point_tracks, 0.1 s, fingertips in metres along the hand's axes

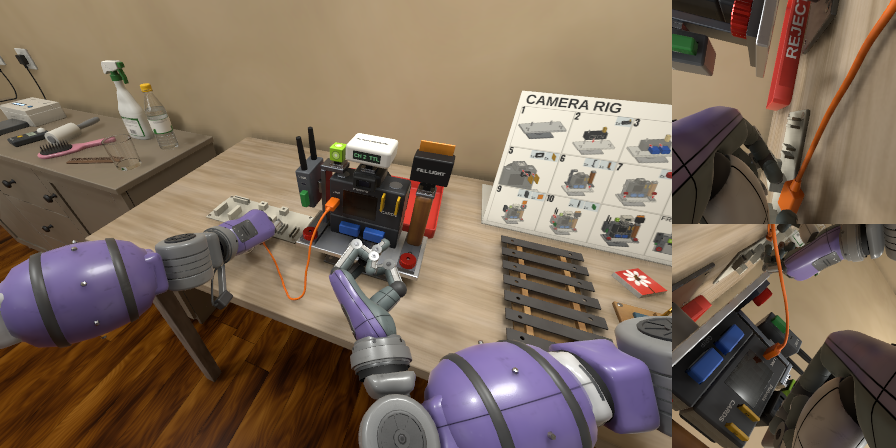R 69 32 407, 51 -73 45, -85 -34 41, 0, tips 21 44 80, 17 48 124, 6 44 74, -10 40 66. L -173 28 631, -22 10 97, -79 56 -24, 14, tips 17 -26 106, 17 -67 108, 7 -43 74, -10 -40 66. Base. Head 0 40. Camera 439, 0 -77 -64
0: (341.2, 319.2, 0.353)
1: (389.3, 248.0, 0.402)
2: (376.6, 242.8, 0.411)
3 thumb: (0.021, 0.044, 0.080)
4 index: (0.017, 0.048, 0.124)
5 middle: (0.006, 0.044, 0.074)
6 ring: (-0.010, 0.040, 0.066)
10: (254.7, 231.6, 0.514)
11: (251.1, 239.8, 0.627)
12: (264.3, 231.0, 0.635)
13 thumb: (0.017, -0.026, 0.106)
14 index: (0.017, -0.067, 0.108)
15 middle: (0.007, -0.043, 0.074)
16 ring: (-0.010, -0.040, 0.066)
base: (0.000, 0.000, 0.000)
head: (0.000, 0.698)

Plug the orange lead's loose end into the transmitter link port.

0: (341.2, 319.2, 0.353)
1: (389.4, 248.0, 0.402)
2: (376.7, 242.8, 0.411)
10: (254.7, 233.9, 0.518)
11: (251.5, 241.9, 0.631)
12: (264.6, 233.1, 0.639)
13 thumb: (0.017, -0.025, 0.106)
14 index: (0.017, -0.068, 0.108)
16 ring: (-0.010, -0.040, 0.065)
